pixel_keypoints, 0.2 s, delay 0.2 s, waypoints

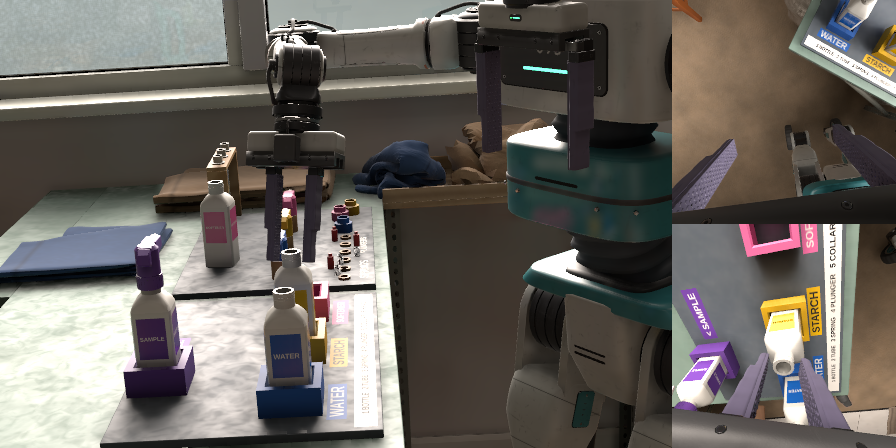R -62 40 1519, -5 100 -5, 95 3 -32, 41. L 226 -85 1266, 6 96 27, -57 -19 80, 128. Base. Camera 610, -6 -96 -27

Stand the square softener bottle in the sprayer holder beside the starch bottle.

R459402498433531498474533498 L693230500 B500500500
